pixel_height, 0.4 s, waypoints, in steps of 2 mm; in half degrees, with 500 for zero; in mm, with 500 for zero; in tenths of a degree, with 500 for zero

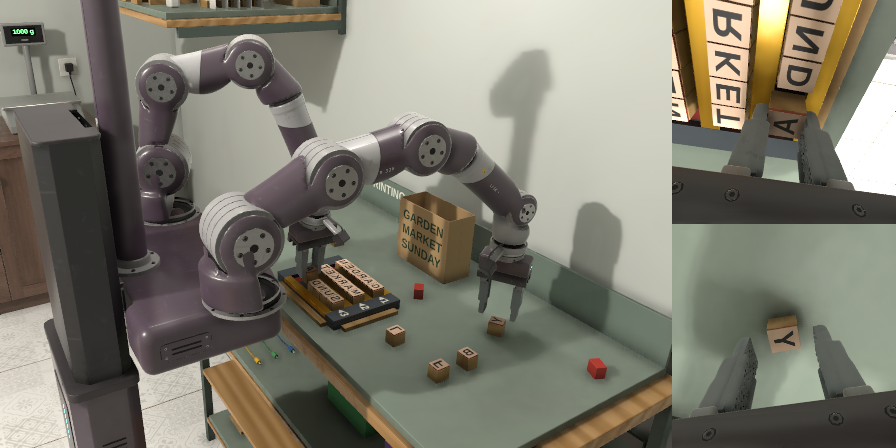R 337 650 1069, -1 100 0, -89 -1 46, 52. L -51 647 1227, -10 99 14, -85 -1 -53, 29. Base. Camera 1526, 1 40 92, 100 -2 0

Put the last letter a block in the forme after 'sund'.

R497313432500500500492 L308272435499499499490 B500500500
